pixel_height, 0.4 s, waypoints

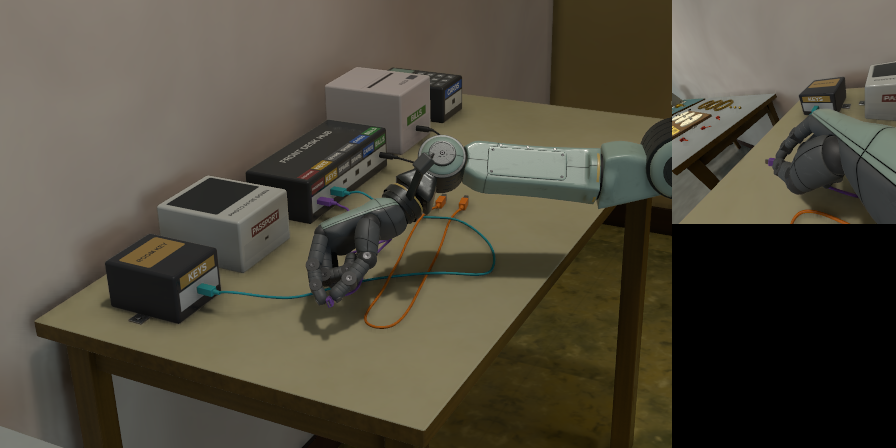R -32 750 1381, -15 60 -78, -98 1 20, 0, tips 28 59 143, 28 79 151, 7 49 77, -13 45 71. Base. Camera 805, -2 42 91, 100 5 0

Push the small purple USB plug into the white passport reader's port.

R328273066475534474500t501507497i499490498m500500500r500500500 B500500500
